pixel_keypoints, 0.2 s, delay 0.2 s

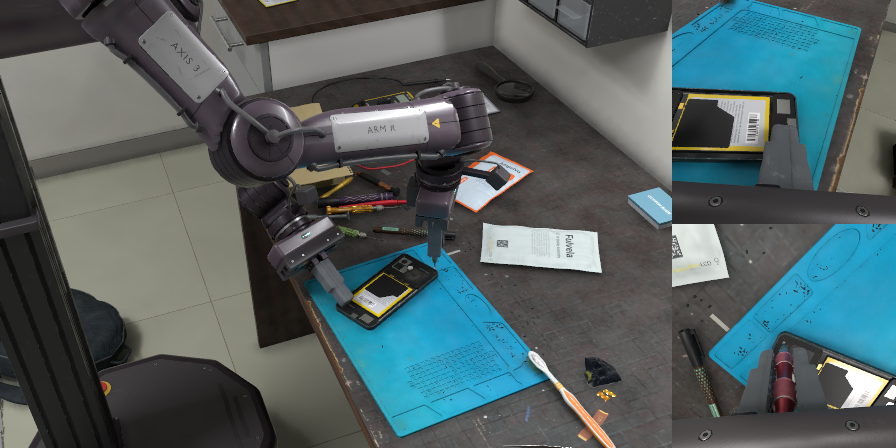R 155 31 1244, 4 79 62, -27 60 -75, 15. L 12 110 1227, 60 77 -20, -74 44 -51, 0. Camera 863, -4 -79 -61

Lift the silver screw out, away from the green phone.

R600432498603523490592530505 L460517503501614504510604504
